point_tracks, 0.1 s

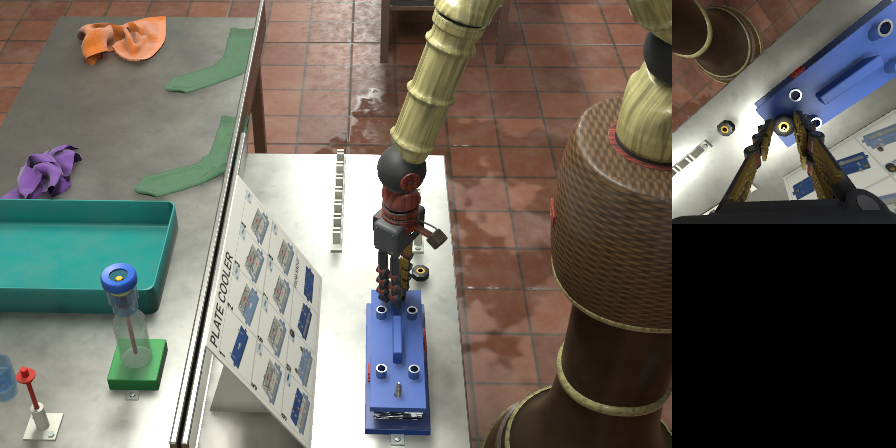R 113 119 1731, 1 76 65, -60 53 -60, 33. Base. Camera 2160, -1 -76 -65
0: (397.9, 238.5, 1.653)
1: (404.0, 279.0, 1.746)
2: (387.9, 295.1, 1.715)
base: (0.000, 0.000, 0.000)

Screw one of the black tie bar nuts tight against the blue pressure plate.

0: (397.9, 238.7, 1.652)
1: (406.1, 284.0, 1.736)
2: (385.5, 289.9, 1.725)
